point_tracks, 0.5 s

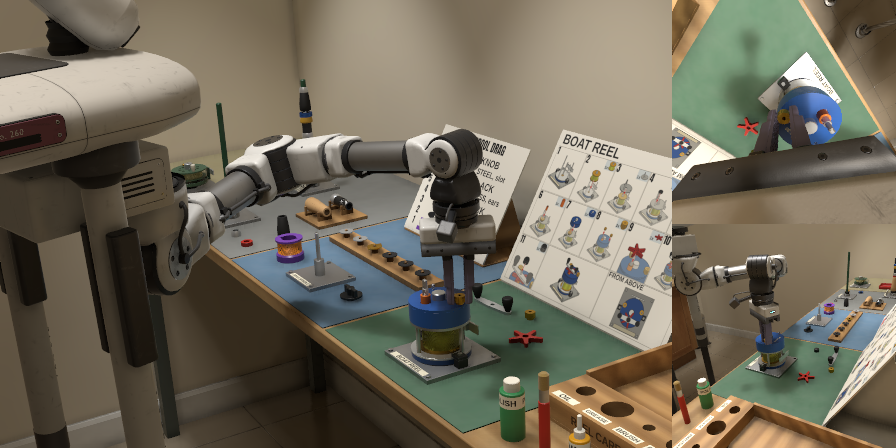R 190 109 1623, 7 95 32, -100 6 6, 16. Camera 744, -8 -95 -31
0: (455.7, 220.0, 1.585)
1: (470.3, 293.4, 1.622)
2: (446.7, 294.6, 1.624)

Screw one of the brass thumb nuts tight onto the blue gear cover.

0: (456.7, 220.4, 1.586)
1: (461.8, 296.5, 1.615)
2: (455.3, 292.2, 1.633)
